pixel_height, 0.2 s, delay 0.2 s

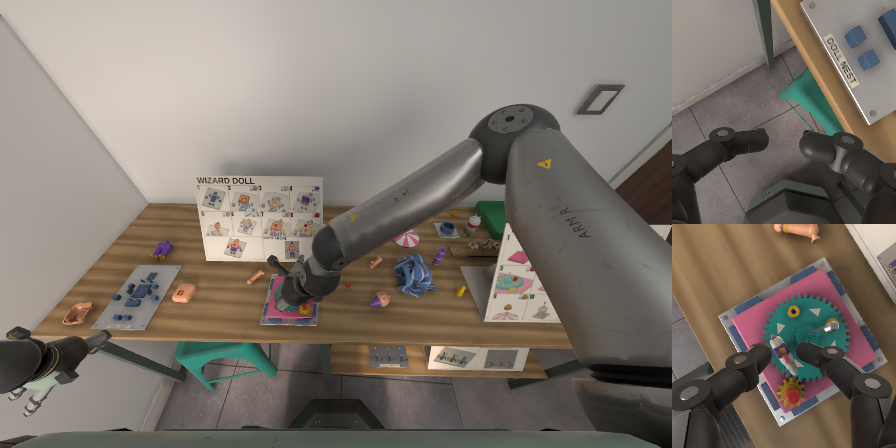R -132 567 290, -44 85 29, 46 -6 89, 17, tips 0 -18 145, 23 101 131, 0 17 147, -23 99 132. L -595 605 141, -36 89 26, 58 -1 82, 20, tips 0 20 129, 23 -103 129, 0 -18 130, -23 -103 129. Base. Head 0 46. Camera 677, 0 72 69, 100 0 0

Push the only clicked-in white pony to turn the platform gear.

R286291110500500500489t500505500i500502498m500494500r500503497 L084356072500500500501t500501500i500500501m500500500r500500500 B500500500
